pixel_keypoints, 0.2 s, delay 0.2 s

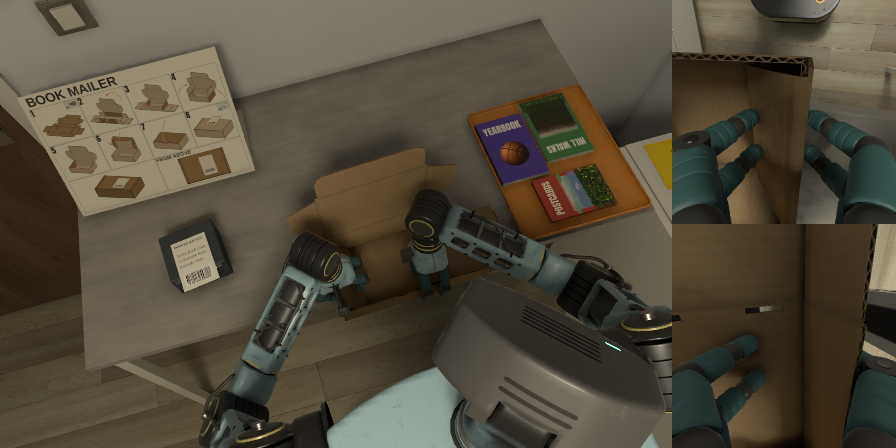R 191 113 1127, 14 59 79, 22 76 -61, 50, tips 18 -30 129, 19 36 131, -19 37 131, -19 -26 129. L 13 124 1117, 22 32 92, -92 38 9, 40, tips 18 26 131, 19 -29 131, -19 -28 131, -19 25 130. Base. Camera 1977, -9 -43 -90

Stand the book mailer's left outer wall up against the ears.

R590532511585559511597605505t500491502i500500500m500499500r500489502 L500565512494596508513586514t500492499i500513498m500513498r500489498 B500500500
